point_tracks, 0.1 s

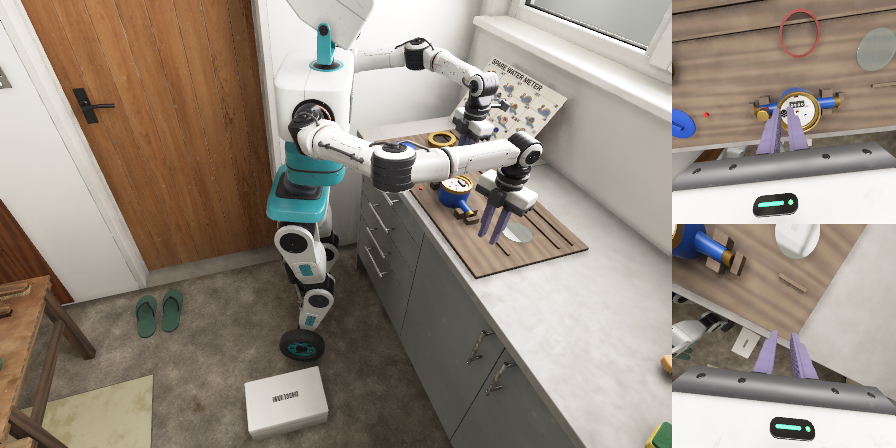R 399 30 1008, -2 74 67, 61 54 -58, 23. L 395 -188 1224, -3 74 67, 33 64 -70, 12. Base. Camera 1719, 2 -74 -67
0: (501.7, 198.4, 0.928)
1: (480.6, 229.9, 1.021)
2: (494.6, 239.1, 0.996)
10: (469.4, 129.7, 1.144)
11: (462.3, 166.6, 1.213)
12: (456.7, 161.2, 1.235)
base: (0.000, 0.000, 0.000)

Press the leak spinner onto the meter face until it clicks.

0: (501.8, 198.4, 0.928)
1: (480.7, 229.8, 1.021)
2: (494.6, 239.0, 0.996)
10: (469.3, 135.3, 1.124)
11: (462.0, 172.2, 1.194)
12: (457.1, 167.4, 1.214)
base: (0.000, 0.000, -0.001)
